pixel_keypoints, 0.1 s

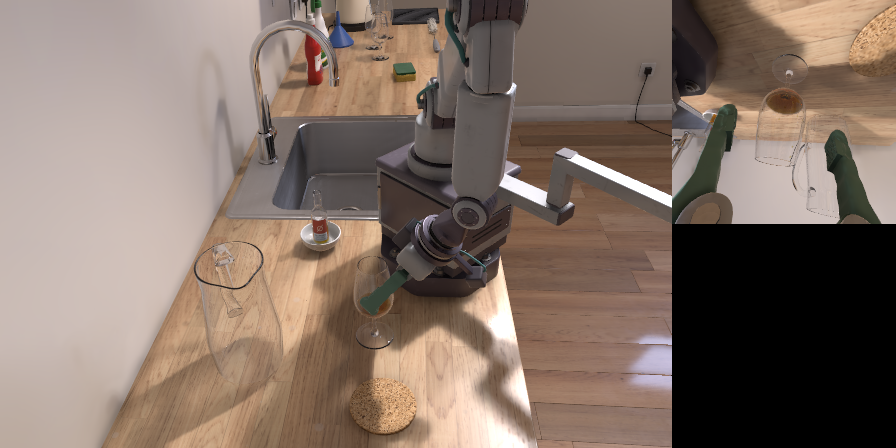R 83 91 877, -42 52 74, -55 50 -67, 100. Camera 718, -6 -81 -58

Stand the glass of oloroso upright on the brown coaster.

R580547535560569530522633534
